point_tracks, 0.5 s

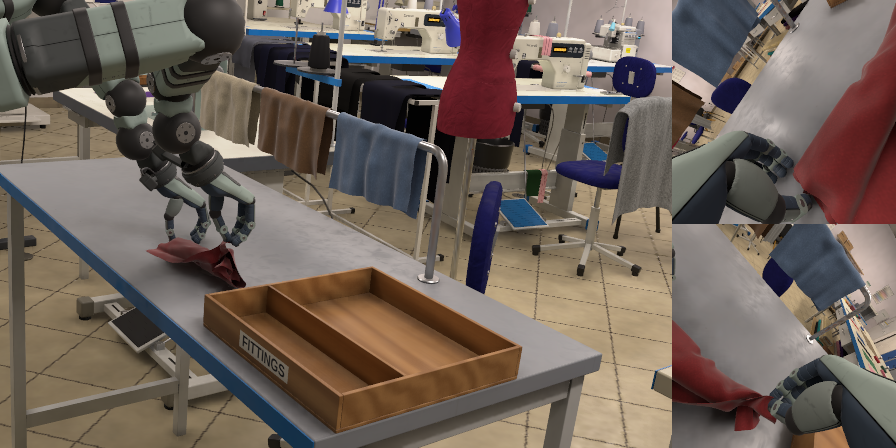R -171 20 1377, -10 95 29, 88 -5 47, 0, tips 13 38 102, 18 47 105, 3 45 104, -11 43 102. L -276 24 1586, -13 95 28, -89 1 -46, 31, tips 13 -17 105, 18 -61 105, 3 -61 105, -10 -62 102. Base. Camera 1354, 9 -95 -30
0: (232.3, 162.2, 1.342)
1: (221.7, 236.0, 1.372)
2: (233.5, 235.3, 1.381)
3: (0.013, 0.038, 0.102)
4: (0.018, 0.047, 0.105)
5: (0.003, 0.045, 0.104)
6: (-0.011, 0.043, 0.102)
10: (189.3, 172.8, 1.553)
11: (170.3, 236.5, 1.575)
12: (197.6, 235.9, 1.598)
13: (0.013, -0.017, 0.105)
14: (0.018, -0.061, 0.105)
15: (0.003, -0.061, 0.105)
16: (-0.010, -0.062, 0.102)
base: (0.000, 0.000, 0.000)

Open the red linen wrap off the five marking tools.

0: (237.2, 161.2, 1.347)
1: (226.6, 234.7, 1.377)
2: (238.3, 234.0, 1.387)
3: (0.014, 0.042, 0.100)
4: (0.017, 0.042, 0.103)
6: (-0.011, 0.044, 0.102)
10: (189.3, 173.8, 1.553)
11: (169.9, 237.5, 1.574)
12: (197.3, 237.0, 1.598)
14: (0.017, -0.061, 0.105)
